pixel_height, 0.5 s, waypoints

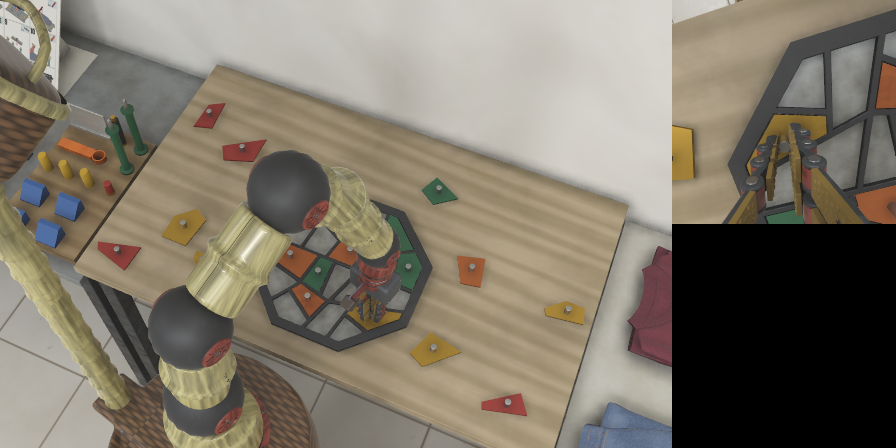R 67 1516 728, 0 100 0, -79 0 62, 10. Base. Camera 1550, -1 85 53, 100 1 0

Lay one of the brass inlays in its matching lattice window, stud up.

R372311033500500500514 B499500500
